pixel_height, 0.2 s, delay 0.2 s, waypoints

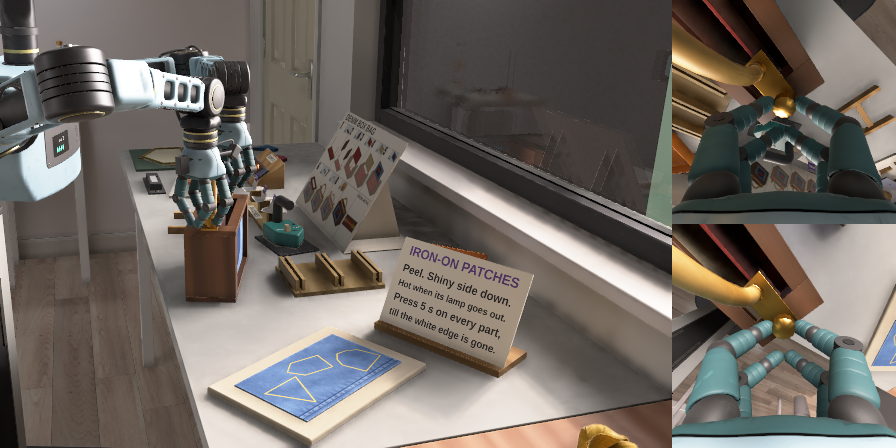R -226 435 1313, 0 100 0, 78 0 -62, 19, tips 18 -17 131, 19 17 131, -19 8 128, -19 -8 128. L -205 436 1557, 0 100 0, -78 0 62, 18, tips 19 17 131, 19 -17 131, -19 -7 128, -19 7 128. Base. Camera 603, 1 32 95, 100 -3 0

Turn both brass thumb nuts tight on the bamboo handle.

R201218168500503500506t500496500i500504500m500502499r500497499 L231182168500503500506t500503500i500497500m500497500r500503500 B499500500
